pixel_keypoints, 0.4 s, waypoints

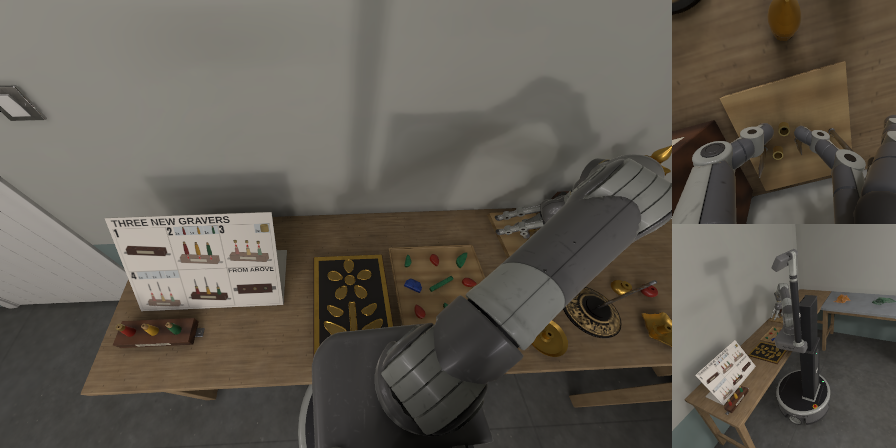R 673 39 945, -5 57 82, -96 -25 11, 27, tips 0 -26 176, 30 125 157, 0 24 178, -30 124 157. Base. Head -6 54. Camera 834, 0 -58 -81

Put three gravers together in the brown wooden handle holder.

R722484501702518501691514500t500505500i500500501m500496500r500500500 B500500500 E500500
